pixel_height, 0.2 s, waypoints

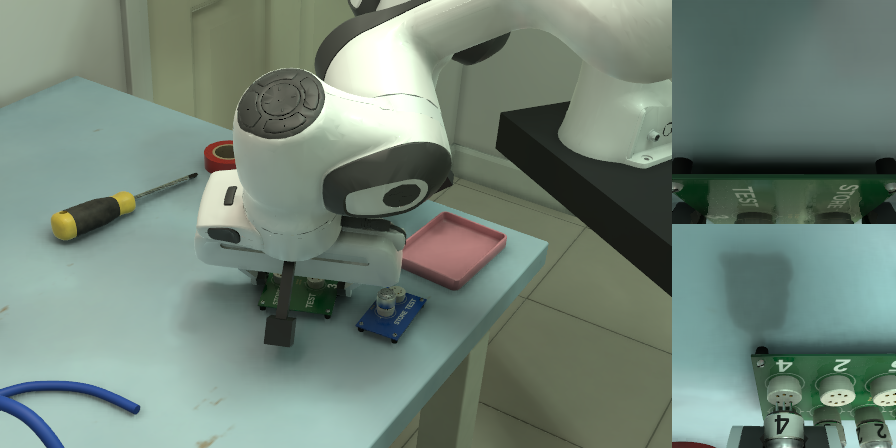R 28 550 950, -34 94 5, -16 0 -99, 17. L -10 578 810, 7 90 43, -99 0 15, 74. Camera 595, 2 53 85, 100 -4 0

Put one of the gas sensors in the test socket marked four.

R338190041500500500483 L302280013501499500488
